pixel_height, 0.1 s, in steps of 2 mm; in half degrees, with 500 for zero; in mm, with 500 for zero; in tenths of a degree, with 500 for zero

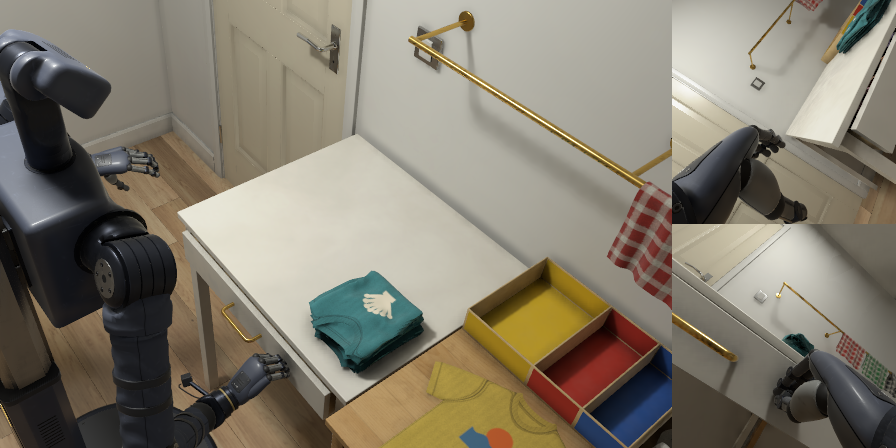R -58 1374 962, 66 50 56, 39 -87 32, 0, tips 14 41 124, 22 50 125, 4 50 125, -13 50 121, -28 53 109. L -442 1221 1415, 47 79 39, -84 53 -5, 83, tips 15 3 124, 21 -96 125, 4 -96 125, -12 -96 122, -28 -97 106. Base. Camera 2095, 4 69 72, 100 -6 0

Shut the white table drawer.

R278363360t501503499i500500501m500500500l500500500 L139179437t500500500i500500500m500500500r500500500l500500500 B500500500
